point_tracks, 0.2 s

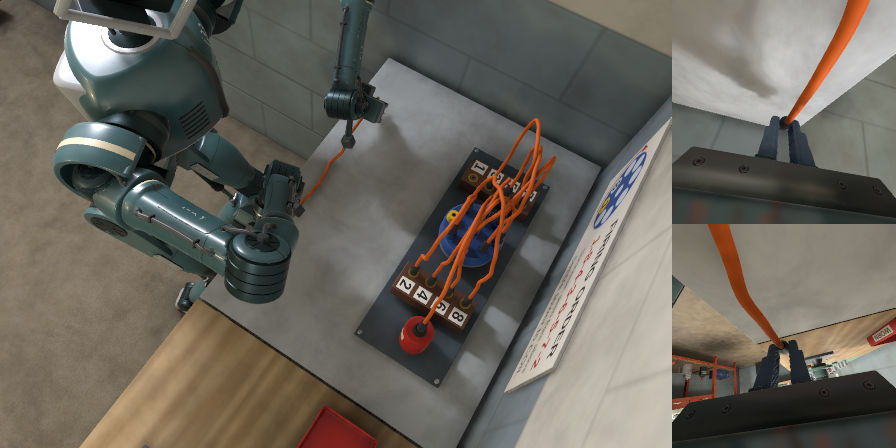R -178 91 1143, -37 84 39, 84 48 -25, 15. L 87 -288 1343, 35 -21 91, -86 -46 23, 14. Base. Camera 1139, 3 -42 -90
0: (266.0, 217.7, 1.096)
1: (240.2, 263.8, 1.147)
2: (253.9, 272.4, 1.139)
10: (355.6, 102.6, 1.234)
11: (365.4, 98.9, 1.347)
12: (378.1, 104.9, 1.340)
base: (0.000, 0.000, 0.000)

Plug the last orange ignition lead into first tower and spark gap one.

0: (276.5, 216.0, 1.037)
1: (262.1, 263.3, 1.107)
2: (270.0, 268.6, 1.099)
10: (377.7, 91.1, 1.193)
11: (385.5, 101.0, 1.311)
12: (393.5, 104.0, 1.305)
